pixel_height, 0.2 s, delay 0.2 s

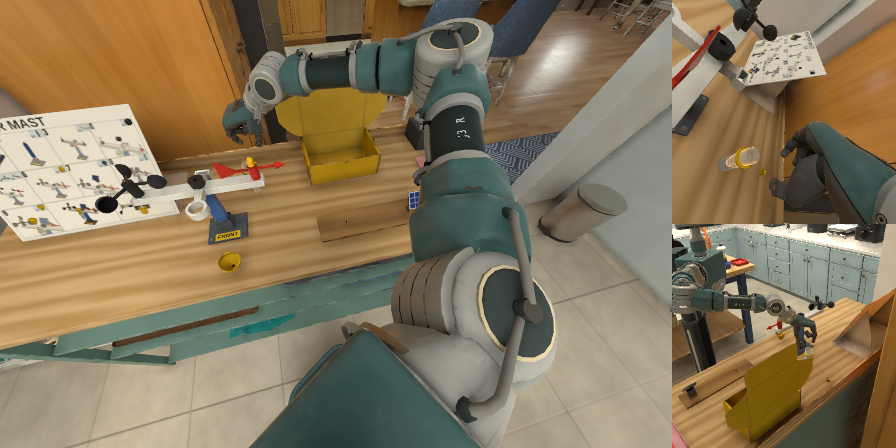R -245 391 540, -6 96 27, -99 -9 10, 21, tips 15 22 124, 15 72 125, 6 44 74, -10 41 66, -21 39 59. Base. Head -44 56. Camera 561, 0 83 56, 100 0 0

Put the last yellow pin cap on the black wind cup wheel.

R249152090520473497500t500500500i500500500m500500500r500500500l500501500 B500500500 E501500
